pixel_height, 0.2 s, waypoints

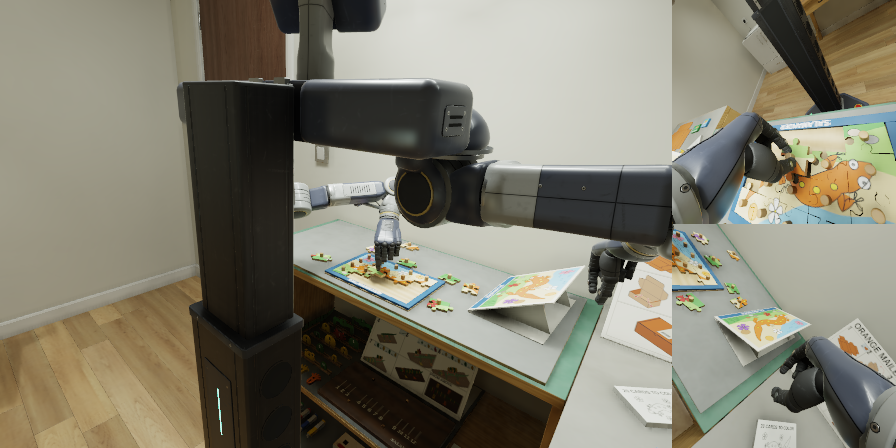R 518 328 612, 1 100 3, 30 -4 95, 12, tips 15 28 125, 15 66 126, 6 44 74, -10 40 66, -21 39 60. L 147 453 967, 0 100 -4, 18 4 98, 0, tips 18 -35 125, 19 -56 126, 7 -45 63, -10 -43 56, -22 -42 51. Base. Camera 518, 1 32 95, 100 -4 0

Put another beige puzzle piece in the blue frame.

R596291190500500500499t500499500i500500500m500499499r500500499l500500499 L379264064t503482494i501518493m500500500r500500500l501501500 B500500500
